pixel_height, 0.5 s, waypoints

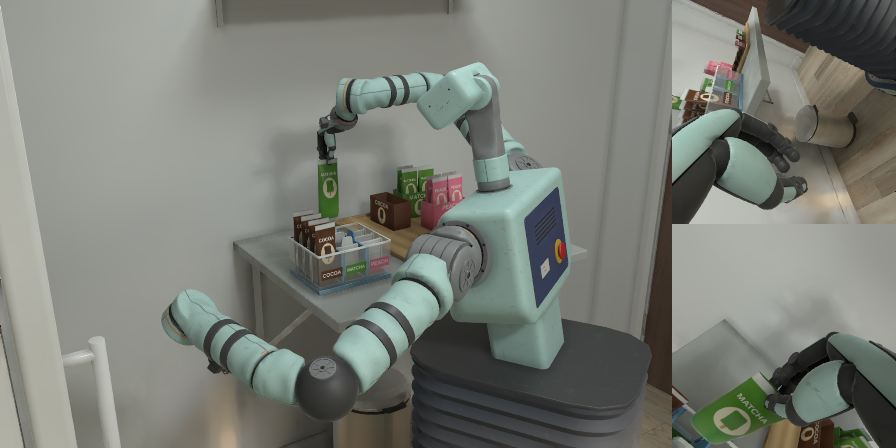R -31 417 1661, -4 100 6, -49 -7 87, 0, tips 13 33 104, 20 45 105, 6 45 104. L -211 681 1149, -20 93 30, -70 8 -71, 13, tips 12 -27 104, 21 -53 105, 5 -52 105. Base. Camera 701, -1 33 94, 100 2 0

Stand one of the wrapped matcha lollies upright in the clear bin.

R325166269500499500501t501512495i499494498m499493496 L231365021500500500501t500500500i500500500m500500500 B500500500
